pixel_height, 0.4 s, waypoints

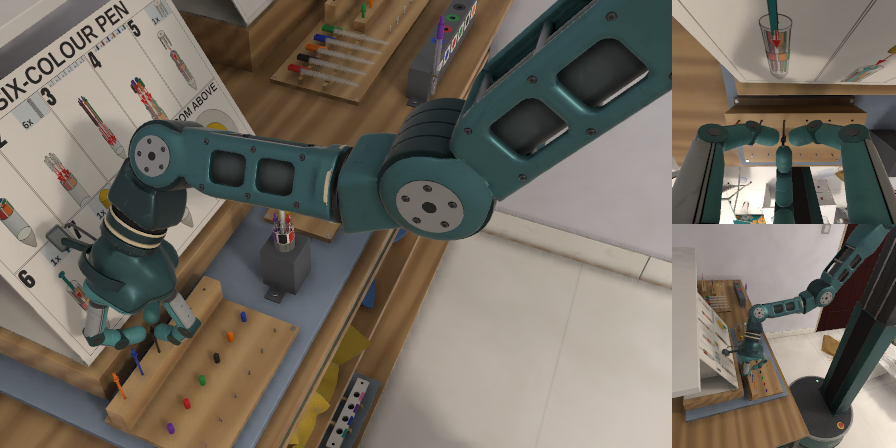R -210 660 454, 0 100 0, 81 0 59, 13, tips 0 -15 137, 13 7 136, -13 7 137. Base. Camera 760, 0 73 69, 100 0 0

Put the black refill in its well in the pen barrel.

R152331100500500500487t500507500i495496500m507496500 B500500500
